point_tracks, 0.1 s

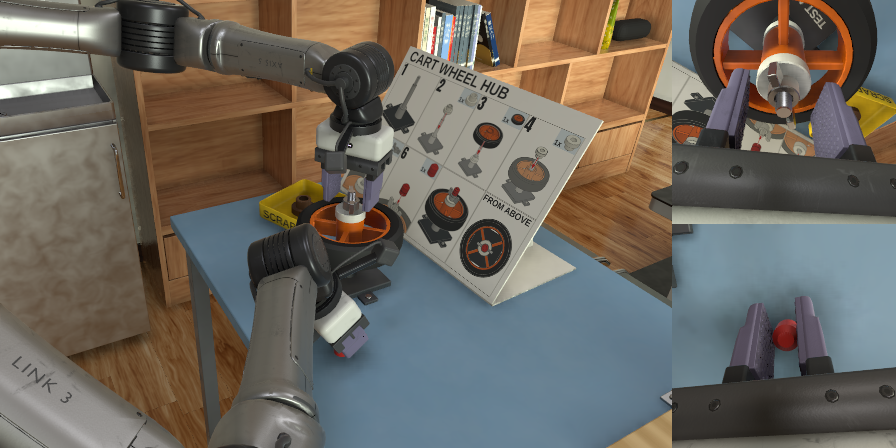R 14 147 784, 37 60 71, 58 44 -68, 20. L 22 -43 856, -4 85 52, -90 -26 35, 50. Base. Camera 556, 4 -85 -52
0: (308.4, 287.1, 0.699)
1: (336.7, 326.3, 0.797)
2: (354.8, 343.7, 0.770)
10: (355.1, 113.1, 0.793)
11: (328.4, 186.8, 0.868)
12: (372.9, 198.6, 0.843)
base: (0.000, 0.000, 0.000)

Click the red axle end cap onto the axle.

0: (308.5, 286.0, 0.698)
1: (341.2, 329.6, 0.790)
2: (350.2, 338.4, 0.776)
10: (354.2, 94.7, 0.783)
11: (327.1, 171.8, 0.856)
12: (372.7, 182.5, 0.833)
